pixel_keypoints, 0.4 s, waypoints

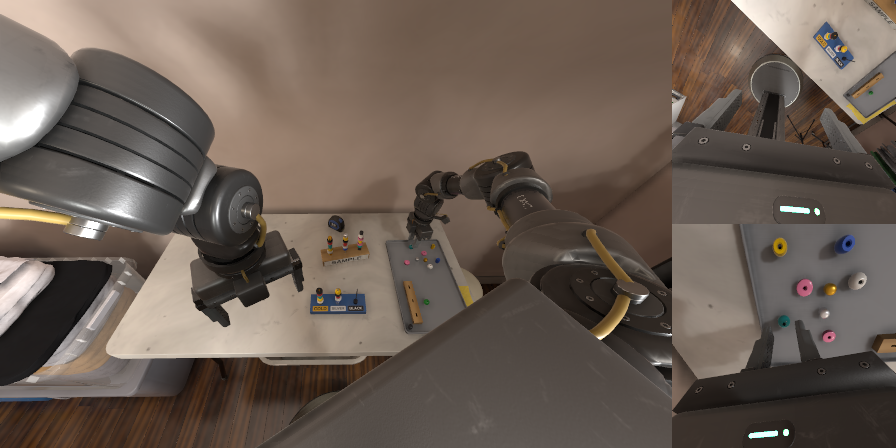R 315 70 929, 0 68 73, 18 72 -67, 31. L -117 121 365, 0 68 73, 88 -35 32, 110. Base. Camera 780, 0 -68 -73

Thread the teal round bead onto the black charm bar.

R582503528571524525576539526 L403547498 B500500500
